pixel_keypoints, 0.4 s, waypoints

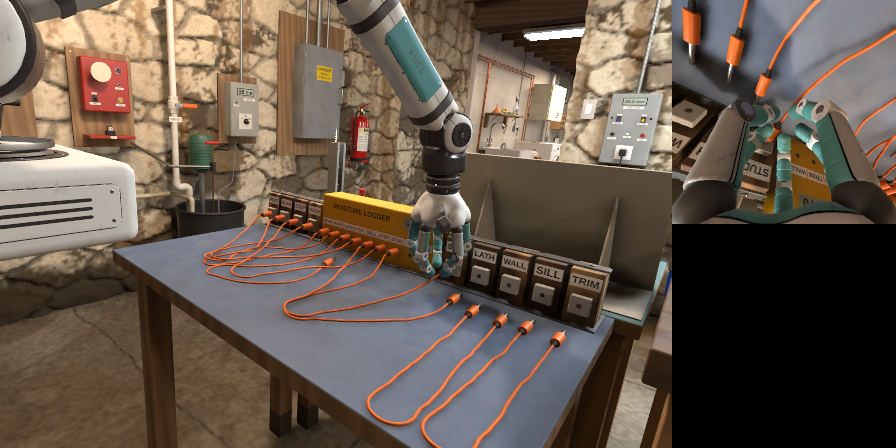R 196 80 773, 3 94 33, -41 -29 86, 28, tips 0 -22 146, 21 -7 146, 13 18 146, -13 18 147, -21 -7 147. Base. Camera 1074, 6 -97 -24

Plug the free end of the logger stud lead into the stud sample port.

R601487498604580511593568494t500508500i493503500m496494500r505493500l507502500 B500500500
